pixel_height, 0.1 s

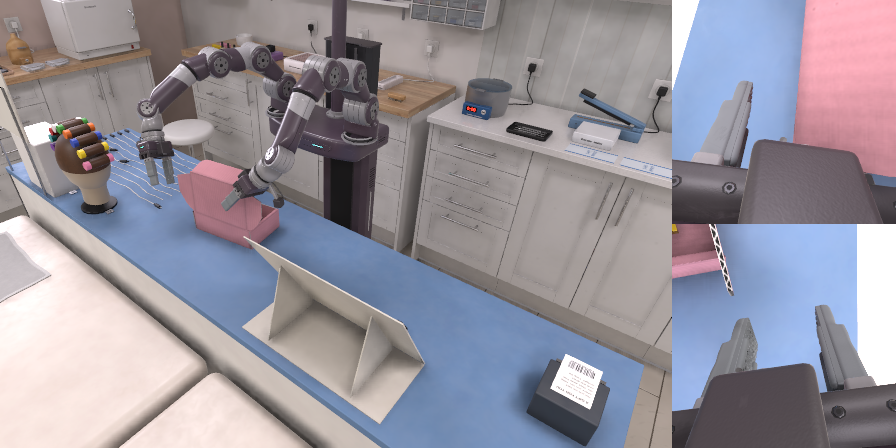R -540 691 1234, 19 85 -49, -49 -35 -80, 50. L -292 697 1114, -67 73 14, 50 30 81, 50. Base. Camera 860, 1 57 82, 100 -2 0

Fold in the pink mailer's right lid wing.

R162180169 L236201159501499499460 B500500500
